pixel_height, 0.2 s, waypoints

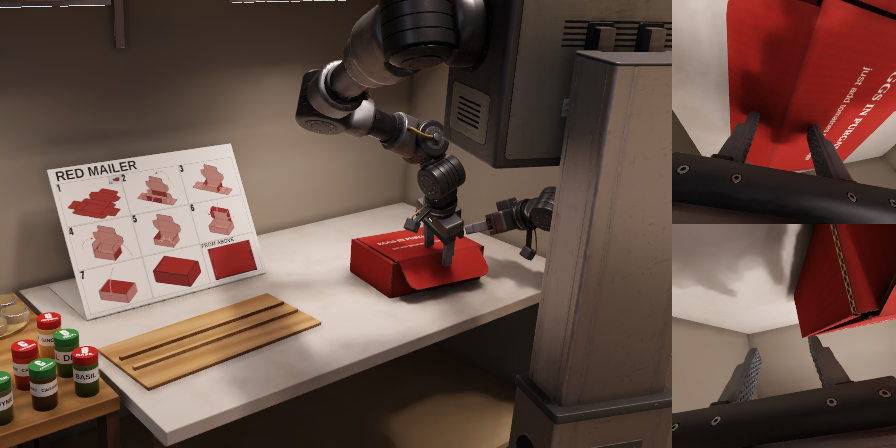R 365 642 1802, -57 47 68, -77 0 -64, 56. L 253 652 1661, 10 91 40, -50 -30 81, 57. Base. Camera 741, 2 34 94, 100 -5 0

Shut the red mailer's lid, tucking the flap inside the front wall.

R474224102500500501500 L437253082498500499499 B500500500
